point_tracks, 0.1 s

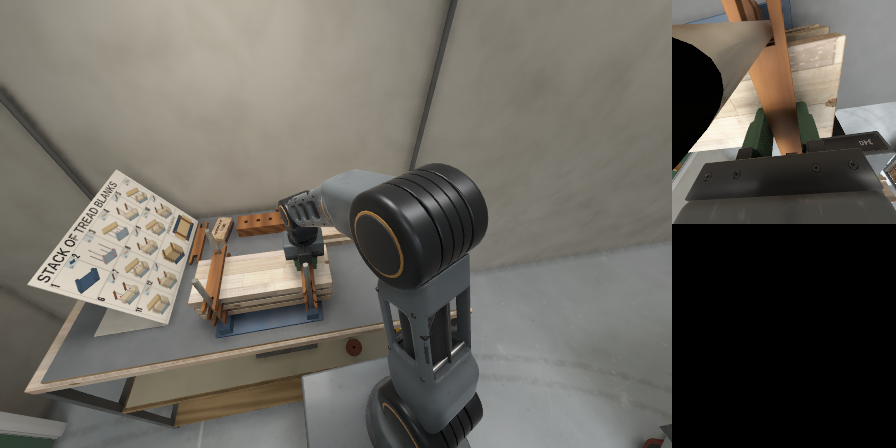R -80 102 675, 0 70 71, 99 -12 12, 31. Base. Head -12 46. Camera 727, 0 -70 -72
0: (301.0, 230.5, 0.589)
1: (295.7, 262.1, 0.672)
2: (314.6, 259.5, 0.678)
base: (0.000, 0.000, 0.000)
head: (-0.203, 0.798)

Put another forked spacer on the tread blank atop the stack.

0: (301.3, 232.3, 0.594)
1: (301.6, 262.7, 0.678)
2: (309.0, 261.7, 0.680)
